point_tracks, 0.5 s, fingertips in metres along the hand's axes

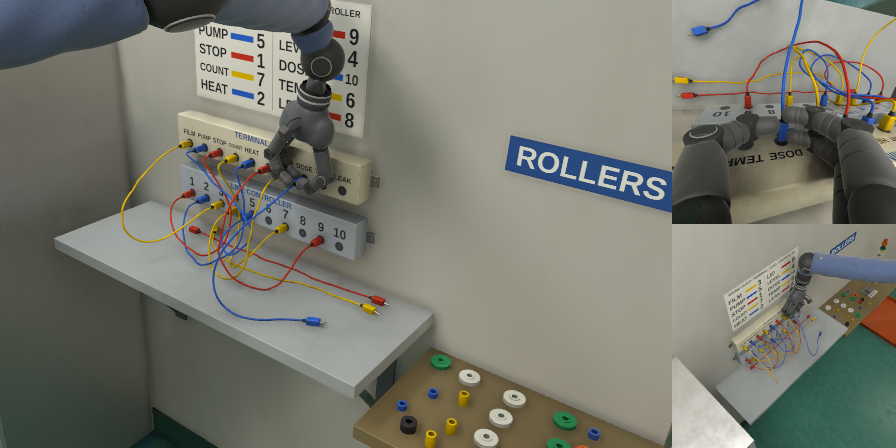R -80 -78 1280, -22 78 58, -78 -50 37, 4, tips 0 -16 159, 15 7 160, -15 14 160. Base. Camera 697, 5 -90 -43
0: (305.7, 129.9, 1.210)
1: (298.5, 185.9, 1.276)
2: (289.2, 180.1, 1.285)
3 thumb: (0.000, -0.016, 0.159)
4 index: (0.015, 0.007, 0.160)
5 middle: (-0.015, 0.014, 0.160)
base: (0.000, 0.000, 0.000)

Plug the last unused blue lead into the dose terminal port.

0: (307.5, 129.7, 1.212)
1: (300.2, 184.7, 1.280)
2: (292.2, 180.0, 1.287)
3 thumb: (0.000, -0.004, 0.151)
4 index: (0.015, -0.004, 0.154)
5 middle: (-0.015, 0.003, 0.154)
base: (0.000, 0.000, 0.001)
